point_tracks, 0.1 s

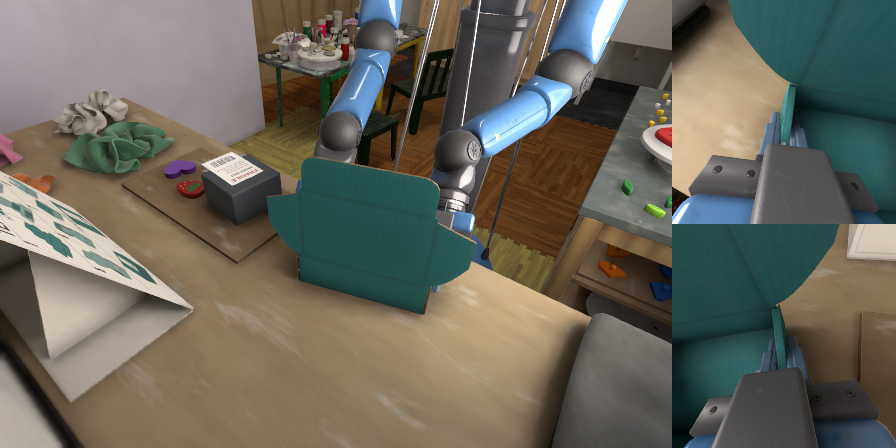R -46 51 683, -24 97 -5, -95 -22 23, 13. L 151 97 628, -23 97 -7, -95 -21 25, 13. Base. Camera 1286, 1 -77 -64
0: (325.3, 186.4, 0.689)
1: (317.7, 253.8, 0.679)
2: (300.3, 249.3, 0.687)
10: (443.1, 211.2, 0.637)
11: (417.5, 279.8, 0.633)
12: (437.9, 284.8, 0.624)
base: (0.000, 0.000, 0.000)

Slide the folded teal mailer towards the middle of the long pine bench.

0: (322.1, 190.3, 0.693)
1: (311.1, 256.6, 0.681)
2: (298.7, 253.2, 0.687)
10: (440.5, 213.4, 0.640)
11: (418.5, 282.6, 0.633)
12: (433.2, 286.1, 0.627)
base: (0.000, 0.000, 0.001)
